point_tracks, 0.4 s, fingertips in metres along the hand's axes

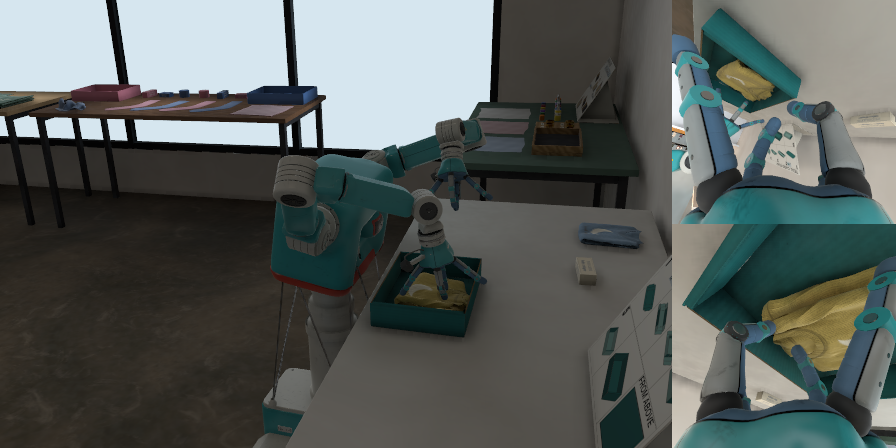R 253 155 1575, 26 90 34, 17 -39 91, 29, tips 0 -21 123, 96 0 109, 0 21 123, -92 0 112. L 323 -52 1832, 1 97 -26, 34 24 91, 15, tips 0 14 123, 94 0 110, 0 -14 123, -94 0 110. Base. Camera 781, -4 -93 -35
0: (432.5, 243.3, 1.535)
1: (443.2, 294.4, 1.553)
2: (443.7, 284.4, 1.598)
3 thumb: (0.000, -0.021, 0.123)
4 index: (0.096, 0.000, 0.109)
5 middle: (0.000, 0.021, 0.123)
6 ring: (-0.092, 0.000, 0.112)
10: (451.3, 162.1, 1.862)
11: (455.1, 205.5, 1.847)
12: (452.8, 202.1, 1.816)
13 thumb: (0.000, 0.014, 0.123)
14 index: (0.094, 0.000, 0.110)
15 middle: (0.000, -0.014, 0.123)
16 ring: (-0.094, 0.000, 0.110)
base: (0.000, 0.000, 0.000)

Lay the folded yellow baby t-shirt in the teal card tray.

0: (432.1, 254.4, 1.551)
1: (443.5, 305.2, 1.565)
2: (443.6, 295.7, 1.610)
3 thumb: (0.000, -0.022, 0.123)
5 middle: (0.000, 0.021, 0.124)
6 ring: (-0.096, 0.000, 0.108)
10: (451.4, 162.2, 1.862)
11: (455.1, 205.6, 1.847)
12: (452.9, 202.2, 1.816)
13 thumb: (0.000, 0.015, 0.124)
14 index: (0.097, 0.000, 0.107)
15 middle: (0.000, -0.014, 0.124)
16 ring: (-0.097, 0.000, 0.107)
